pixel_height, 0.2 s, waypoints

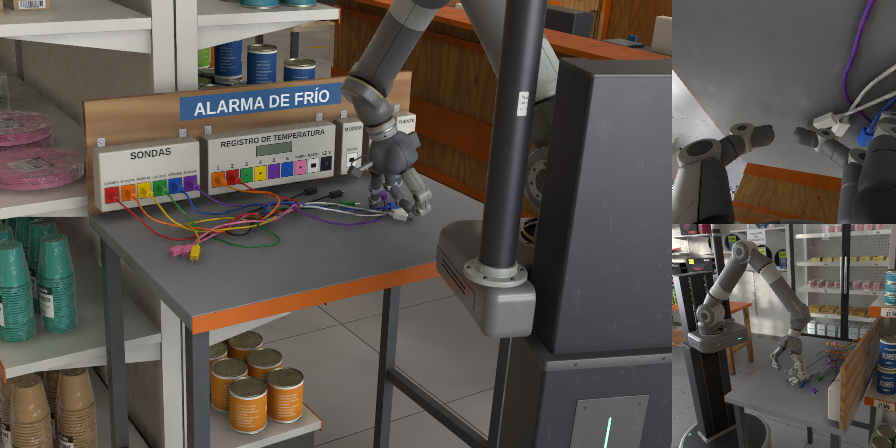R 187 649 1759, 40 92 1, -40 17 90, 22, tips 0 -24 158, 30 123 159, 0 22 160, -30 124 157. Camera 687, 2 36 93, 100 -4 0

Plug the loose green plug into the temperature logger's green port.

R413201060500501500500t500500499i500503497m500500500r500500500
